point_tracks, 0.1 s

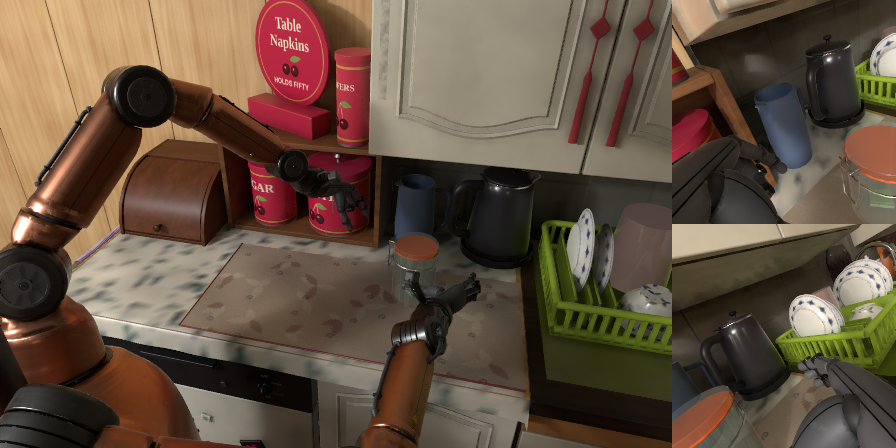R 204 112 1006, -18 -28 94, 98 -11 16, 81, tips 13 -31 89, 18 110 90, 4 111 91, -11 111 88. L 47 -12 1105, 46 86 23, -48 46 -75, 40, tips 12 -3 105, 13 -75 105, 5 -37 62, -8 -34 56. Camera 741, -1 -86 -52
0: (461.6, 304.6, 0.893)
1: (412.4, 282.0, 0.998)
2: (459.9, 275.9, 1.014)
3: (0.013, -0.031, 0.089)
4: (0.018, 0.110, 0.090)
5: (0.004, 0.111, 0.091)
6: (-0.011, 0.111, 0.088)
10: (331.1, 169.6, 1.077)
11: (350.1, 223.8, 1.082)
12: (362.4, 211.4, 1.127)
13: (0.012, -0.003, 0.105)
14: (0.013, -0.075, 0.105)
15: (0.005, -0.037, 0.062)
16: (-0.008, -0.034, 0.056)

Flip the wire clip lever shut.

0: (466.7, 303.2, 0.871)
1: (415.7, 280.4, 0.976)
2: (464.1, 274.0, 0.992)
5: (0.004, 0.111, 0.090)
10: (325.2, 162.7, 1.068)
11: (344.3, 217.3, 1.073)
12: (356.8, 205.3, 1.118)
14: (0.012, -0.075, 0.105)
